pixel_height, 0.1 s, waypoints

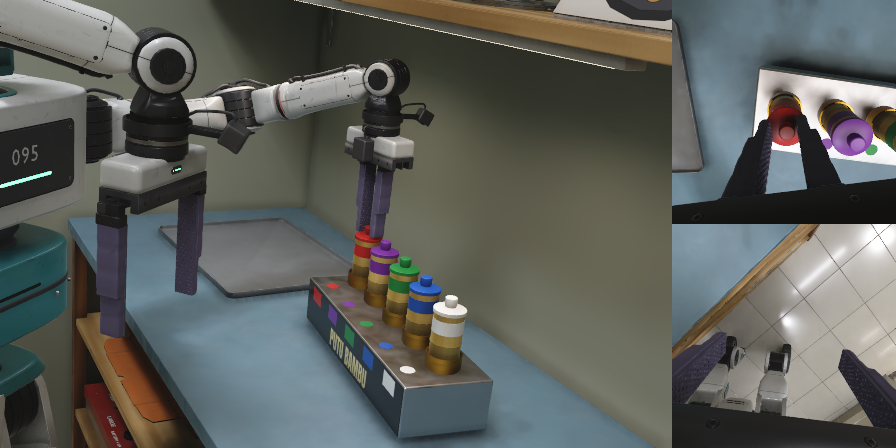R -164 376 879, 0 100 0, -38 0 -92, 128. L 101 444 1450, 0 100 0, 59 0 -81, 28. Base. Camera 637, 3 29 96, 100 -9 0

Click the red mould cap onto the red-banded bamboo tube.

R150302260 L369217209500500500501 B500500500
